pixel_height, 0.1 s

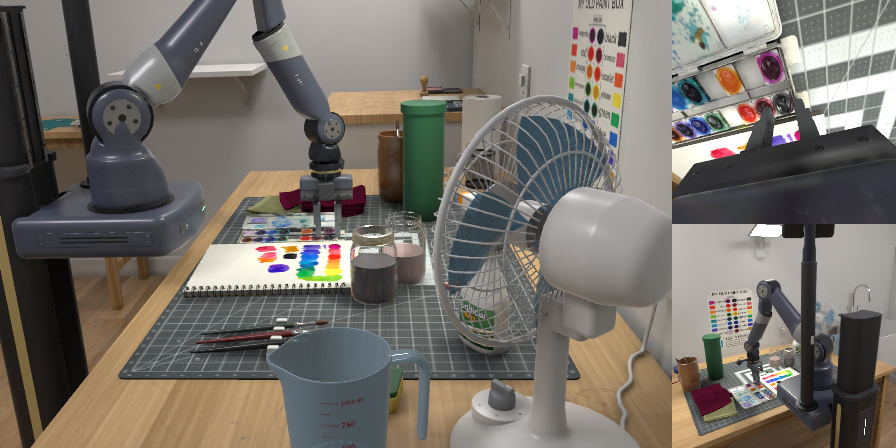R -34 458 1382, 0 100 -7, 100 0 -1, 30. Base. Camera 488, -1 31 95, 100 4 0

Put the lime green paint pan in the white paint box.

R331225044498502500512 B500500500
